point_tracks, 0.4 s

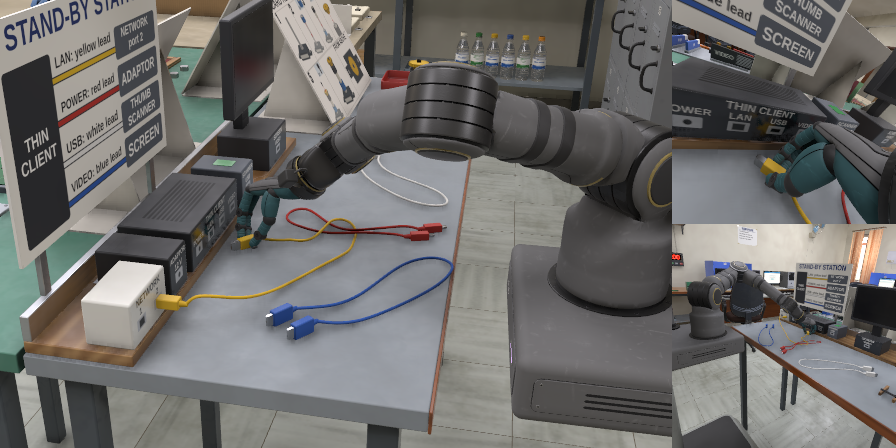R -129 18 1212, -37 90 22, -65 -42 64, 12, tips 13 25 105, 17 51 106, 4 48 106. Base. Camera 552, 2 -90 -43
0: (276.5, 160.4, 1.185)
1: (254.4, 239.7, 1.202)
2: (242.0, 230.5, 1.222)
3: (0.013, 0.025, 0.105)
4: (0.017, 0.051, 0.106)
5: (0.004, 0.048, 0.106)
base: (0.000, 0.000, 0.000)

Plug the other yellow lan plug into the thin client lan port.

0: (278.1, 144.7, 1.175)
1: (253.7, 223.9, 1.190)
2: (246.0, 218.7, 1.203)
3: (0.014, 0.045, 0.098)
4: (0.017, 0.038, 0.101)
5: (0.004, 0.042, 0.102)
